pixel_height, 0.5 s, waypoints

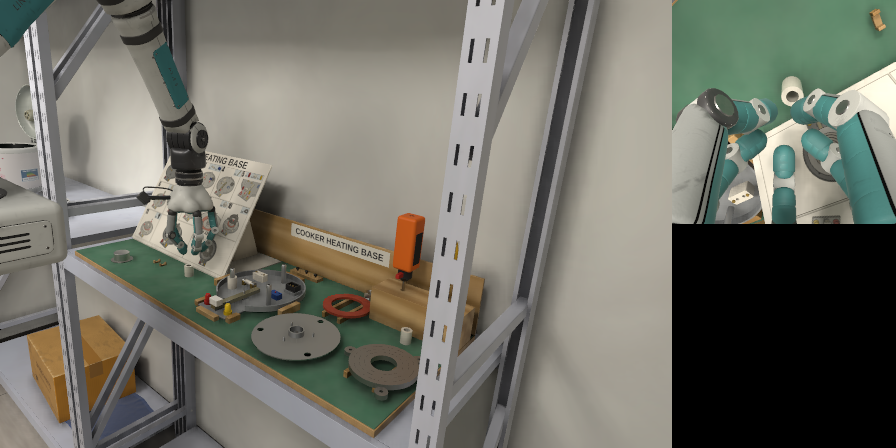R -316 360 984, 1 100 -1, 60 0 80, 28, tips 0 -22 147, 21 -7 147, 13 18 146, -13 18 147, -21 -7 147. Base. Camera 451, 2 28 96, 100 -6 0

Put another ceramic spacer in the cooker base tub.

R188254067500503501500t500501500i499500500m500500500r500500500l500500500 B500500500
